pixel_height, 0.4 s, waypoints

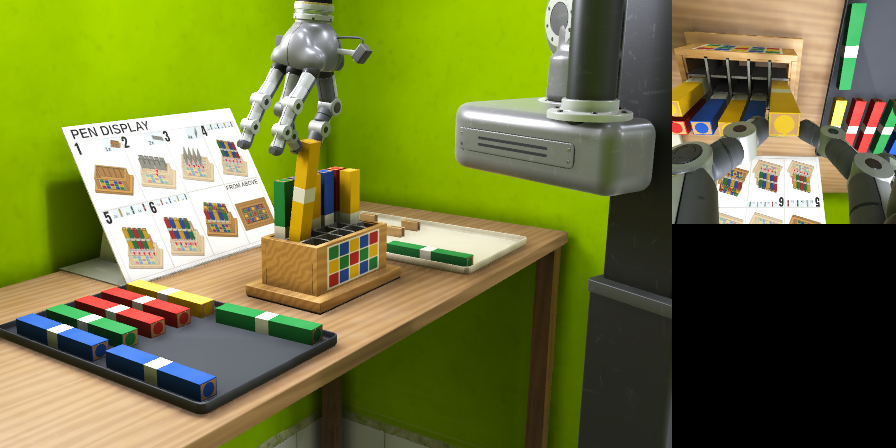R -48 167 1240, -8 100 1, -58 -4 -81, 24, tips 0 -25 176, 30 105 171, 0 22 178, -30 105 171. Base. Camera 433, 0 24 97, 100 0 0

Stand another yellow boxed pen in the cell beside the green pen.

R296165219500500500485t500503499i500501500m500495499r500500500
